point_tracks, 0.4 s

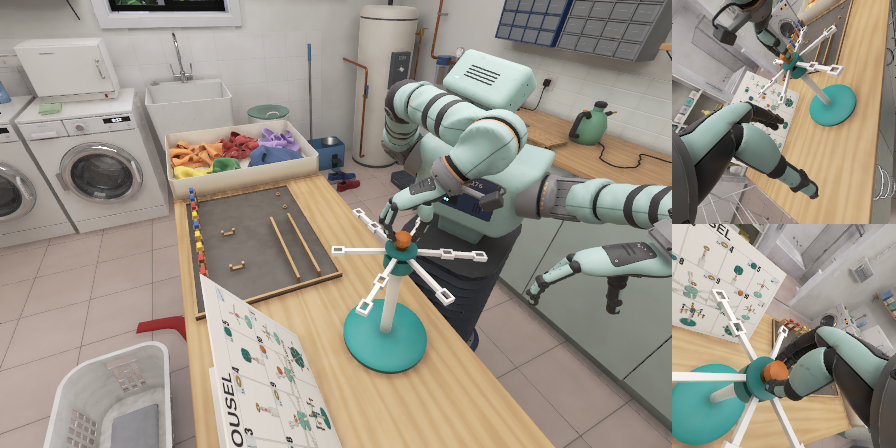R 118 22 559, -3 80 60, -99 -11 9, 24, tips 12 20 104, 18 57 105, 4 57 105. L 324 105 436, -2 81 59, 97 15 -17, 81, tips 13 10 103, 18 -89 104, 3 -90 105. Base. Camera 647, 2 -80 -60
0: (414.9, 174.5, 0.487)
1: (415.1, 236.6, 0.557)
2: (389.8, 233.9, 0.561)
3: (0.012, 0.020, 0.104)
4: (0.018, 0.057, 0.105)
5: (0.004, 0.057, 0.105)
10: (620.5, 230.4, 0.365)
11: (612.8, 306.9, 0.428)
12: (532.2, 292.9, 0.445)
13: (0.013, 0.010, 0.103)
14: (0.018, -0.089, 0.104)
15: (0.003, -0.090, 0.105)
base: (0.000, 0.000, 0.000)

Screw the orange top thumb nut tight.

0: (415.3, 175.3, 0.485)
1: (415.9, 234.7, 0.562)
2: (389.2, 236.9, 0.555)
3: (0.011, 0.018, 0.105)
4: (0.018, 0.059, 0.105)
5: (0.003, 0.060, 0.105)
10: (620.4, 231.0, 0.365)
11: (612.9, 307.5, 0.428)
12: (532.2, 293.4, 0.444)
